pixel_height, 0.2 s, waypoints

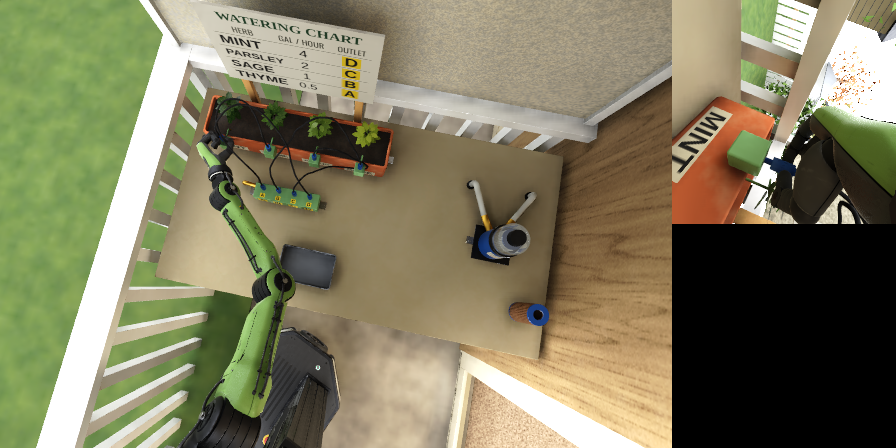R -347 1096 449, 34 28 90, -94 0 35, 1, tips 17 35 105, 19 57 107, 6 45 62, -10 43 55. Base. Camera 1234, -1 99 16, 100 1 0

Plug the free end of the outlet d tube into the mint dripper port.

R223133134500500500499t503515492i502485491m500500500r500500500 B500500500
